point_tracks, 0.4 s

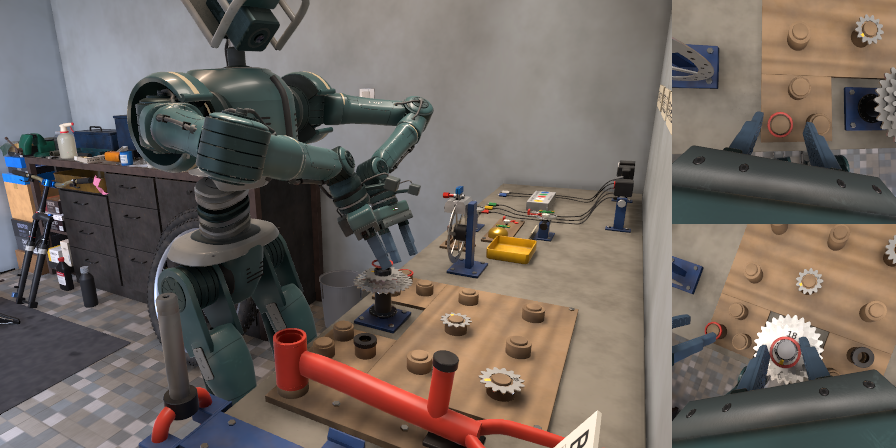R 94 67 960, 46 84 27, 3 29 -96, 42. L 161 71 1137, 36 93 -4, -68 23 -70, 56. Base. Camera 469, -3 -96 -28
0: (354.9, 205.4, 0.928)
1: (380.2, 251.4, 0.990)
2: (384.2, 262.4, 0.931)
10: (384.8, 205.7, 1.142)
11: (393.5, 257.6, 1.111)
12: (412.3, 248.7, 1.164)
base: (0.000, 0.000, 0.000)

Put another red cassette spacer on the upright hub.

0: (355.3, 207.4, 0.929)
1: (380.8, 253.7, 0.988)
2: (384.4, 264.0, 0.934)
10: (384.9, 205.7, 1.142)
11: (393.5, 257.6, 1.111)
12: (412.3, 248.7, 1.164)
